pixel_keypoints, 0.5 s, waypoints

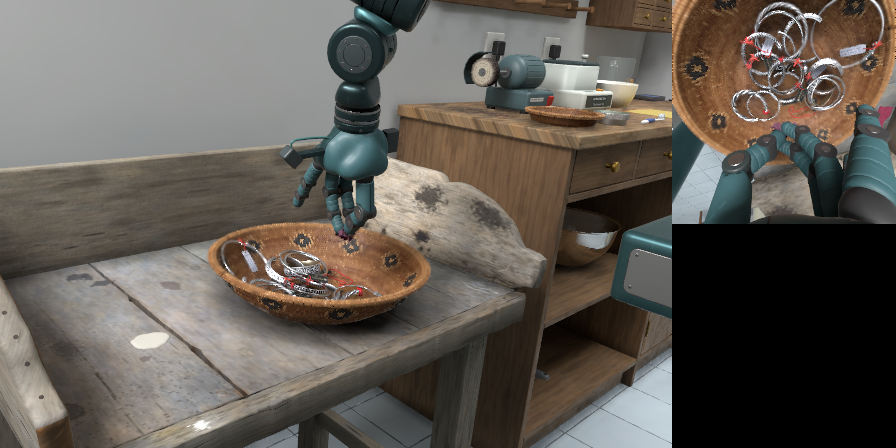R 17 -4 879, -6 86 51, -52 -46 72, 0, tips 0 -8 144, 35 87 141, 12 4 148, -12 -3 145, -35 87 141. Camera 384, 6 -95 -30

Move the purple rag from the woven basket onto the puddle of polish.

R374383373380521372374512375t500526484i500500500m500476486r500483490l500500500
